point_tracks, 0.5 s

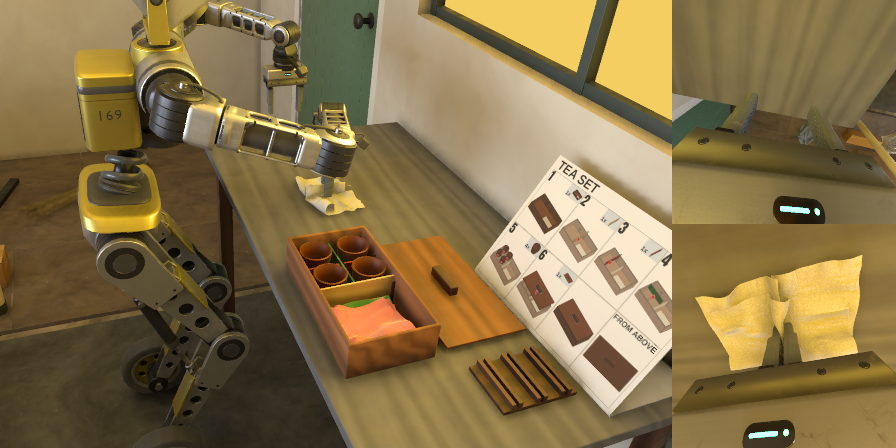R -23 -83 1603, -7 84 54, 43 51 -74, 3. L -145 -328 1779, -6 84 54, -93 15 -34, 70. Base. Camera 803, 7 -84 -53
0: (328.8, 147.8, 1.538)
1: (324.1, 188.3, 1.612)
2: (327.8, 192.5, 1.595)
10: (284.3, 65.5, 1.715)
11: (268.1, 108.3, 1.764)
12: (298.6, 105.6, 1.795)
base: (0.000, 0.000, 0.000)

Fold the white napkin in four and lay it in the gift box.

0: (329.1, 141.4, 1.528)
1: (324.5, 182.7, 1.600)
2: (327.9, 186.5, 1.585)
10: (284.6, 65.6, 1.716)
11: (268.3, 108.4, 1.765)
12: (298.8, 105.7, 1.795)
